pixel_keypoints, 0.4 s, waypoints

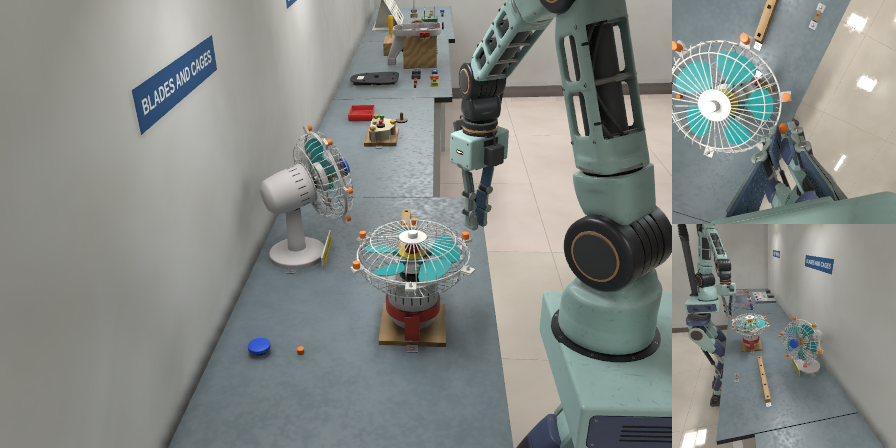R 280 -14 1298, 6 88 47, 85 -30 44, 14. Base. Camera 863, -6 -89 -46

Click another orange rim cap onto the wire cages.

R634451457630539459634532458 B500501500
